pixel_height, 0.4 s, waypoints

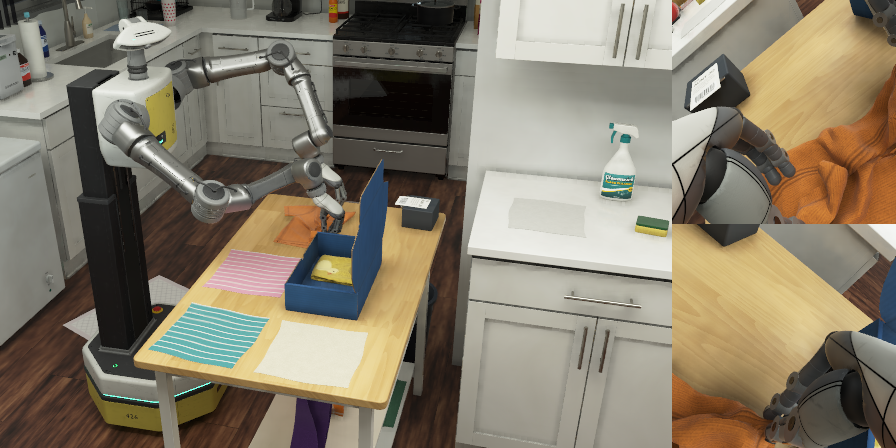R -28 1190 2297, -21 98 5, 95 21 -25, 0, tips 17 41 136, 26 54 136, 7 55 136, -11 51 131. L -30 1188 2510, -9 100 3, -94 -9 31, 41, tips 14 -23 135, 25 -79 136, 7 -81 136, -11 -78 132. Base. Camera 1245, 0 45 89, 100 0 0

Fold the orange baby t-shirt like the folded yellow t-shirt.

R327231055t502516495i498493498m500497498r500500500 L325204056497502490505t500503500i500498499m500499500r500495500 B500500500
